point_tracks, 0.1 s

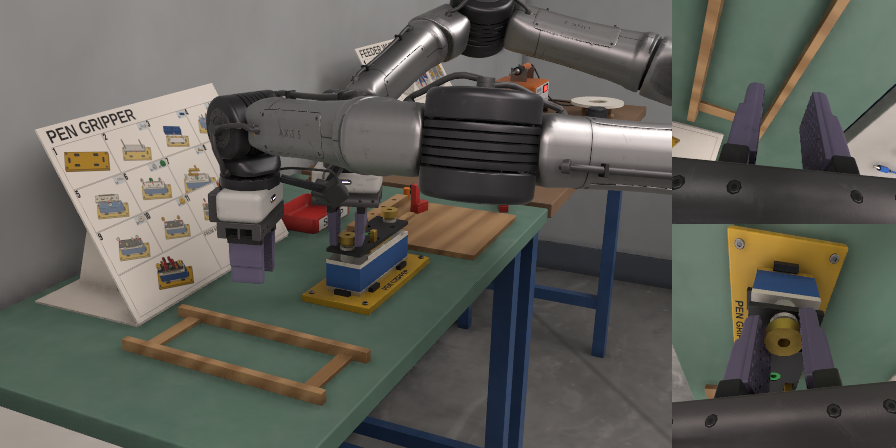R 17 15 1253, 0 95 32, -99 -5 15, 25. L -99 51 1033, 0 95 32, -22 31 -92, 31. Base. Camera 518, 0 -95 -32
0: (346.6, 153.1, 1.215)
1: (361.9, 234.1, 1.250)
2: (331.2, 232.6, 1.256)
10: (248.8, 168.4, 0.995)
11: (245.8, 273.0, 1.010)
12: (258.9, 257.9, 1.057)
base: (0.000, 0.000, 0.000)

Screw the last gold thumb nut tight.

0: (346.4, 152.9, 1.214)
1: (366.0, 235.7, 1.242)
2: (327.1, 230.8, 1.263)
10: (248.5, 168.4, 0.995)
11: (245.7, 273.0, 1.010)
12: (258.8, 257.9, 1.057)
